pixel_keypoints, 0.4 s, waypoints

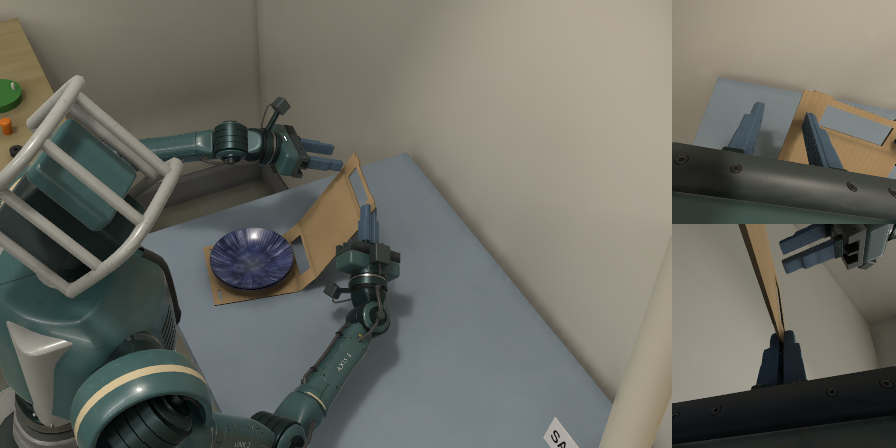R 59 -21 1899, 2 -91 41, -82 -25 -52, 2. L -9 -128 2003, 88 10 47, 31 61 -73, 44. Base. Camera 2289, 1 -71 -70

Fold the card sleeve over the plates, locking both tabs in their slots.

R517569492517476488508474491 L436351510490390521475368520 B500500500
